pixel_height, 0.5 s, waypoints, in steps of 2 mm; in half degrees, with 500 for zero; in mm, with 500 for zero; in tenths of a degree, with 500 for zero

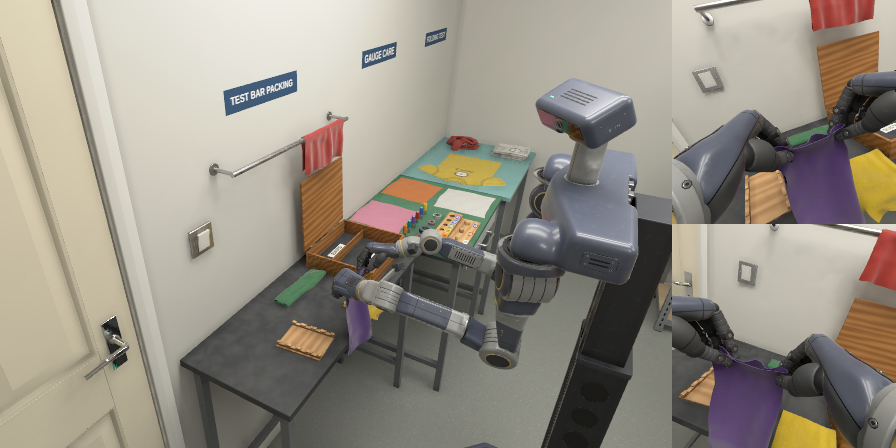R 90 840 1225, -56 80 -21, -78 -43 45, 0, tips 14 42 125, 20 54 126, 2 49 127, -12 47 122, -28 49 109. L 42 841 1139, -9 80 60, 78 43 -46, 0, tips 15 -41 125, 20 -54 126, 4 -51 127, -13 -47 122, -28 -49 109. Base. Camera 1831, 1 48 88, 100 -1 0

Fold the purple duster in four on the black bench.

R350270489498500496501t503522491i500485495m502492496r500501499l500500500 L335286489498499496500t502476491i500515495m501509495r500499499l500500500 B500500500
